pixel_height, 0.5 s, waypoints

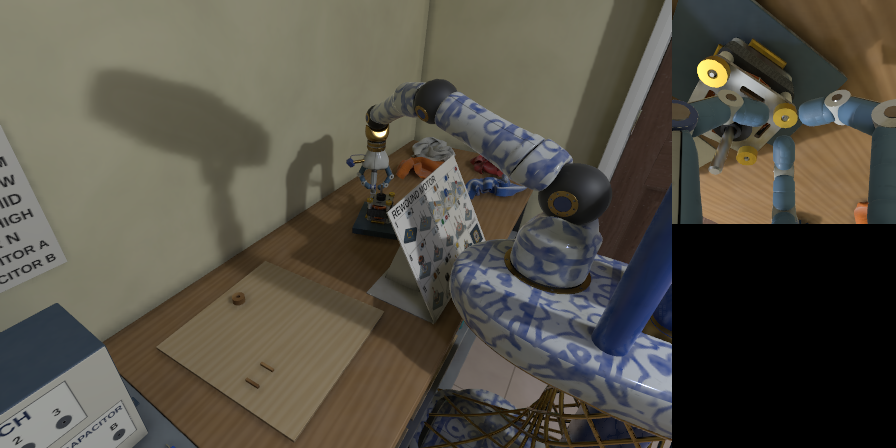R 128 574 1134, 0 100 1, 17 -1 98, 26, tips 0 -21 133, 19 10 133, -18 11 133. Base. Camera 681, 0 53 85, 100 0 0

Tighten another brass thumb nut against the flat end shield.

R373192098500501500501t500500500i500500500m500500500 B500500500
